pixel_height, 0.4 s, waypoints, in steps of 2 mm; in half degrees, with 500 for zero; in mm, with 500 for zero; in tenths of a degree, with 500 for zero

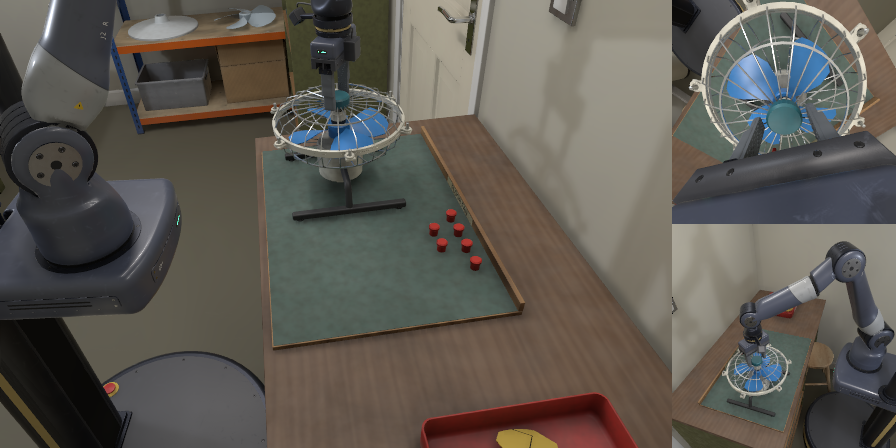R -17 433 911, 1 100 0, 36 0 93, 62. Base. Camera 1465, -3 64 77, 100 4 0

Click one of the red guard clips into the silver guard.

R336087524500500500500
